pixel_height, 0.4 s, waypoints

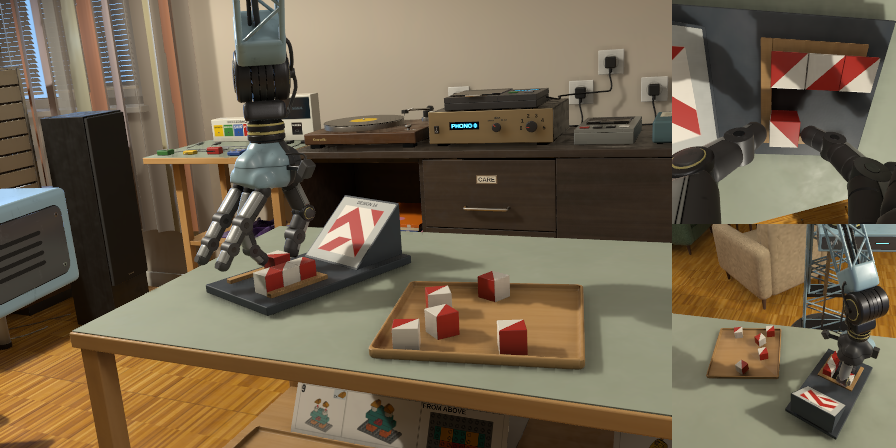R -126 321 1143, -2 100 -2, -75 -3 -66, 36, tips 0 -31 176, 30 120 161, 0 29 178, -30 119 162. Camera 380, -2 25 97, 100 9 0

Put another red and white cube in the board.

R295221108500514500501t500500500i500504496m500500500r500506495
